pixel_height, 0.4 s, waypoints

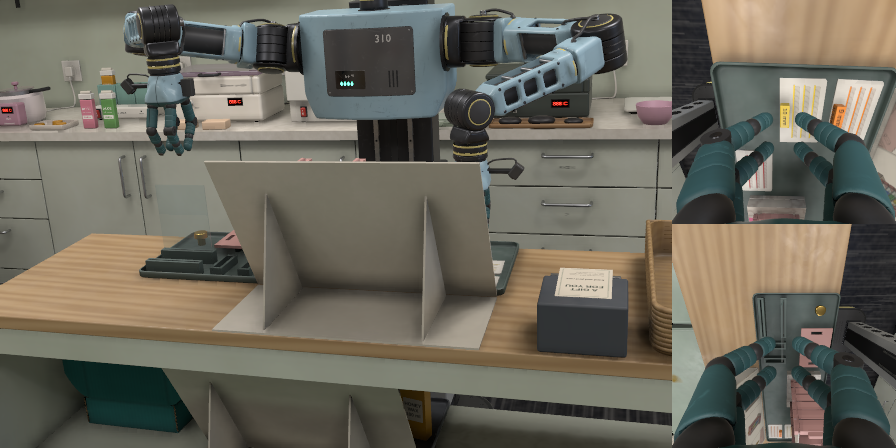R -324 321 1577, 0 100 0, 30 0 95, 16, tips 19 -16 131, 19 16 131, -19 16 131, -19 -17 131. L 209 493 1470, 0 100 0, -28 0 -96, 22, tips 19 19 131, 19 -19 131, -19 -19 131, -19 19 131. Base. Camera 555, -2 30 95, 100 7 0

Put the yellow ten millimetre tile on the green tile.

R173145234500500500499t500499500i500500500m500500500r500499499 L471252022500500500501t500500501i500500501m500500500r500500500 B500500500
